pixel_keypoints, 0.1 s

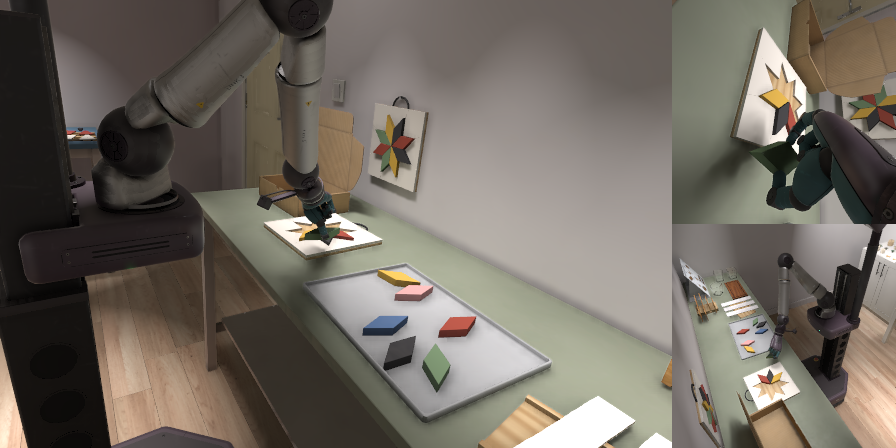R -29 25 1029, 38 83 41, -19 -37 91, 23, tips 17 20 106, 17 72 107, 6 45 63, -10 42 57, -22 41 52. Base. Camera 465, 8 -93 -35

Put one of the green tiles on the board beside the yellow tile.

R459439568478500565478496551t500510497i502488496m500500500r500500500l500501499 B500500500
